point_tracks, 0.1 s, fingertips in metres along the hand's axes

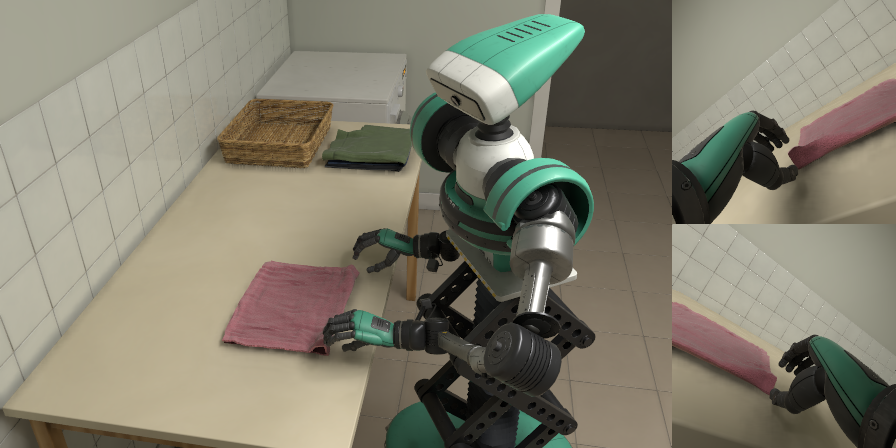R 73 97 1769, -70 56 45, -68 -71 -18, 36, tips 15 21 124, 21 72 125, 4 72 125, -13 72 121, -28 74 109. L 6 254 1511, -68 50 53, 70 65 29, 36, tips 15 -21 125, 21 -72 125, 4 -72 126, -13 -73 122, -28 -75 109. Base. Camera 1046, -4 -86 -52
0: (397.7, 234.8, 1.715)
1: (370.6, 268.1, 1.774)
2: (356.0, 253.0, 1.764)
3 thumb: (0.015, 0.021, 0.124)
4 index: (0.021, 0.072, 0.125)
5 middle: (0.004, 0.072, 0.125)
6 ring: (-0.013, 0.072, 0.121)
7 little: (-0.028, 0.074, 0.109)
10: (376.7, 314.7, 1.447)
11: (346.6, 345.8, 1.519)
12: (328.8, 330.5, 1.503)
13 thumb: (0.015, -0.021, 0.125)
14 index: (0.021, -0.072, 0.125)
15 middle: (0.004, -0.072, 0.126)
16 ring: (-0.013, -0.073, 0.122)
17 little: (-0.028, -0.075, 0.109)
base: (0.000, 0.000, 0.000)

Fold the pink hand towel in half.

0: (398.9, 234.5, 1.715)
1: (371.8, 267.8, 1.773)
2: (357.2, 252.8, 1.763)
4 index: (0.021, 0.073, 0.125)
10: (378.0, 314.8, 1.446)
11: (347.7, 345.9, 1.518)
12: (330.0, 330.6, 1.502)
13 thumb: (0.015, -0.021, 0.124)
16 ring: (-0.013, -0.073, 0.121)
